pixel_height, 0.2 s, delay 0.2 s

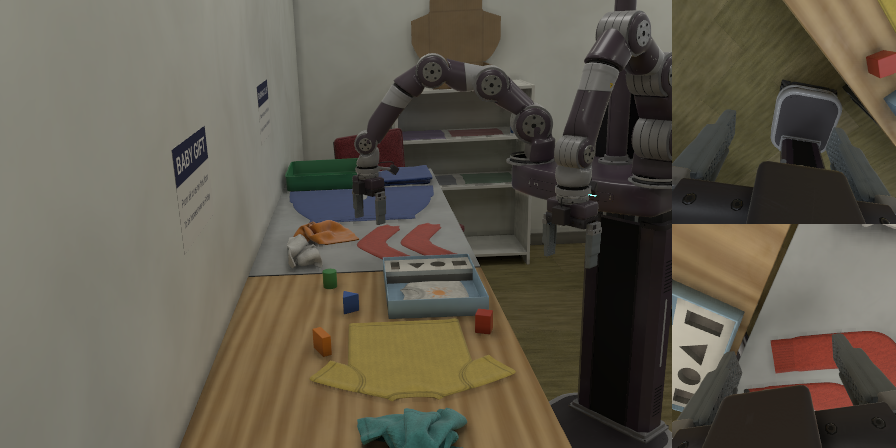R 70 577 1951, 0 100 0, -58 1 82, 94. L 472 515 1373, 0 100 0, -58 1 82, 94. Base. Camera 734, -2 29 96, 100 5 0

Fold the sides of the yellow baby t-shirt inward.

R369215159500500500500 L570256218500500500500 B536570426
